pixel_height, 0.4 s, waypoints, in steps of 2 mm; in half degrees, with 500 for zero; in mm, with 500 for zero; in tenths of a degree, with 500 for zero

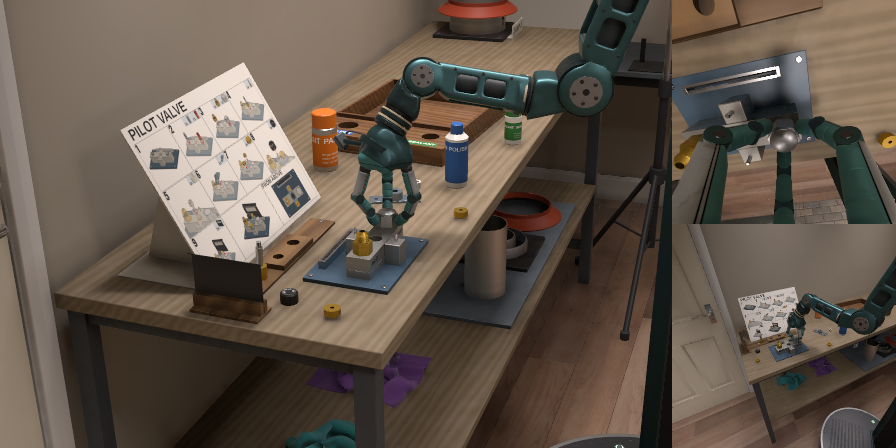R 64 719 1665, 0 100 0, 90 0 44, 32, tips 0 -24 152, 21 12 152, -21 12 152. Base. Camera 1636, -1 40 91, 100 3 0

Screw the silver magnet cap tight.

R386214458500397499507t500496500i503502500m497502500 B500500500
